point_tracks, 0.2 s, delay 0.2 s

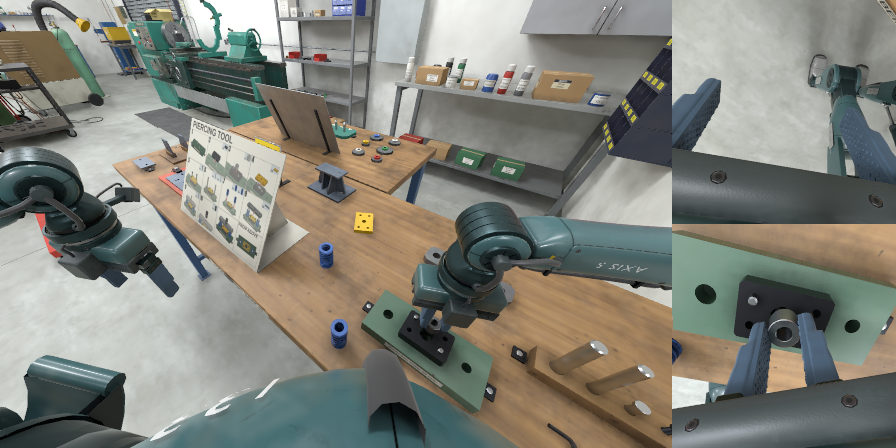R 172 169 390, 0 74 67, 98 14 -16, 24. L -339 105 395, 0 75 66, 98 12 -13, 97. Base. Head 10 42. Camera 475, 0 -75 -66
0: (459.6, 280.6, 0.310)
1: (420.9, 317.3, 0.394)
2: (447.4, 322.8, 0.386)
10: (94.2, 234.2, 0.315)
11: (172.0, 288.2, 0.387)
12: (114.2, 277.7, 0.402)
base: (0.000, 0.000, 0.000)
head: (0.180, 0.727)

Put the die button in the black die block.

0: (458.3, 283.7, 0.311)
1: (423.0, 320.2, 0.394)
2: (443.3, 324.5, 0.389)
